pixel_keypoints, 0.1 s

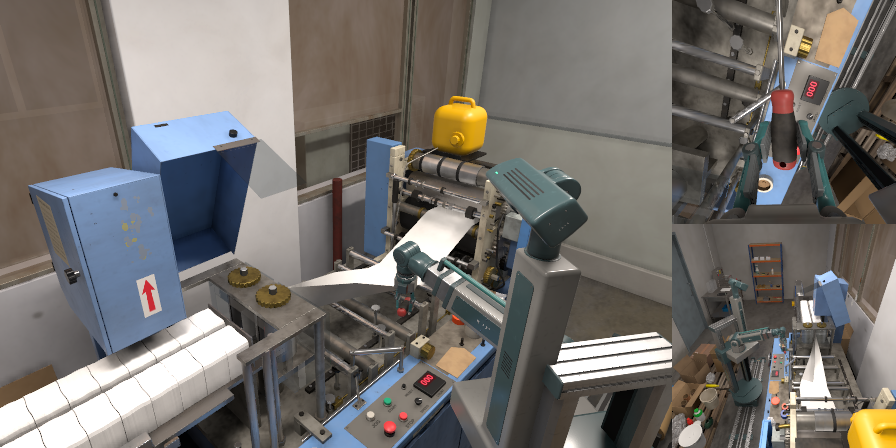R 248 293 1584, 5 85 52, 91 18 -38, 32. Base. Camera 1979, 0 -90 -43

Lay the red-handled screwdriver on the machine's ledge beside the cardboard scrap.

R579586529572621527583626528 B500500500
